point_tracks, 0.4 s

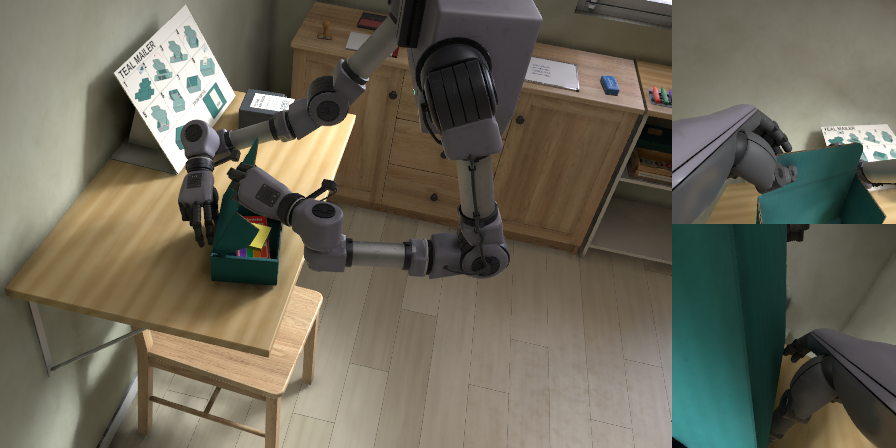R -285 16 1623, 13 93 34, -7 35 -93, 96, tips 15 -14 122, 26 106 124, 5 106 125, -11 40 66, -27 38 59. L -182 -88 1449, -46 -11 88, 71 54 44, 18, tips 16 -31 124, 22 -65 125, 5 -64 125, -11 -40 66, -27 -38 59. Base. Camera 2133, 10 -75 -66
0: (200.3, 180.2, 1.582)
1: (216.2, 221.4, 1.677)
2: (204.5, 239.5, 1.569)
3: (0.015, -0.014, 0.122)
4: (0.026, 0.106, 0.124)
5: (0.005, 0.106, 0.125)
6: (-0.011, 0.040, 0.066)
7: (-0.027, 0.038, 0.059)
10: (268.3, 183.3, 1.343)
11: (253.1, 185.0, 1.457)
12: (238.7, 174.3, 1.440)
13: (0.016, -0.031, 0.124)
14: (0.022, -0.065, 0.125)
15: (0.005, -0.064, 0.125)
16: (-0.011, -0.040, 0.066)
17: (-0.027, -0.038, 0.059)
base: (0.000, 0.000, 0.000)

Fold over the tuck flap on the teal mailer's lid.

0: (200.6, 180.2, 1.583)
1: (216.5, 221.3, 1.677)
2: (205.0, 239.5, 1.569)
3: (0.015, -0.011, 0.123)
10: (283.3, 190.2, 1.354)
11: (267.8, 192.1, 1.468)
12: (254.8, 183.1, 1.454)
13: (0.015, -0.034, 0.123)
14: (0.022, -0.063, 0.125)
15: (0.005, -0.061, 0.125)
17: (-0.027, -0.037, 0.060)
